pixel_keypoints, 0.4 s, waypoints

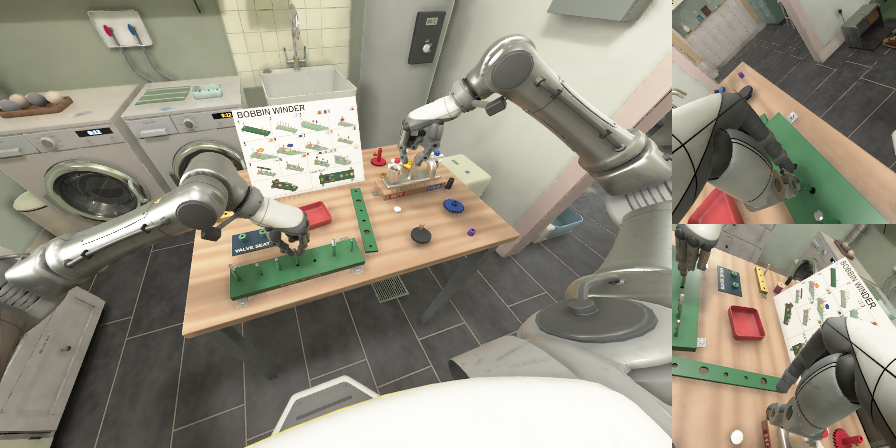R 191 -161 560, 0 67 74, -95 -22 20, 5, tips 16 36 134, 17 66 136, 7 47 80, -11 43 71. L -96 64 528, 5 67 74, -100 8 -1, 0, tips 17 -39 134, 18 -59 136, 7 -47 72, -11 -45 64. Base. Head -18 48. Camera 513, 0 -67 -74

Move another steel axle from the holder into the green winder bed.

R589328500t501500500i500500500m500500500r500500500 L449490514455542511464541512t500495499i501506498m500500500r500500500 B500500500
